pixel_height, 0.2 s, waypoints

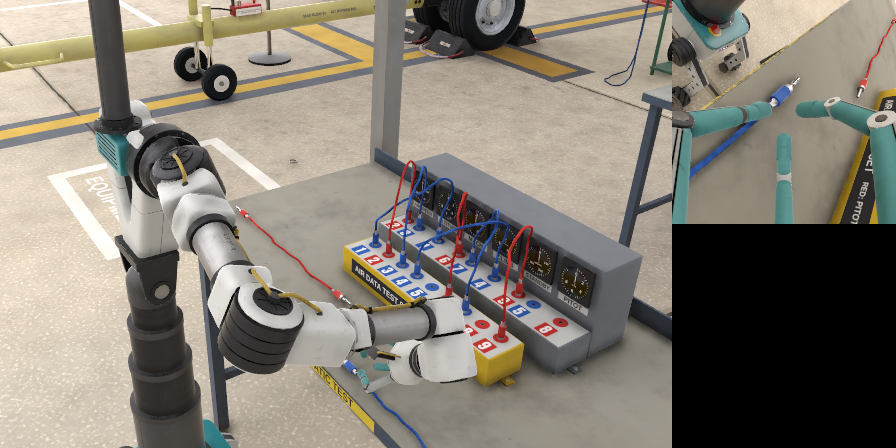R 74 969 1144, -42 61 67, 57 -39 72, 28, tips 0 -20 200, 17 10 200, -18 10 200. Base. Camera 1020, 0 49 87, 100 -1 0

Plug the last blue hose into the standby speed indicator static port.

R359361040500500500500t500500500i500500500m500500500 B500500500
